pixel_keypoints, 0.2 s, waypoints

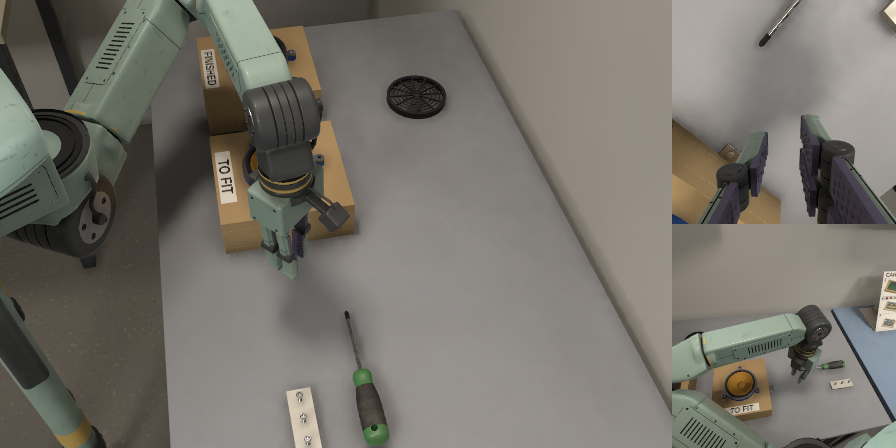R -60 39 957, 0 63 77, -59 62 -51, 24. Base. Camera 873, 0 -64 -77

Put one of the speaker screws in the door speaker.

R456512471468584473452614474 B500500500
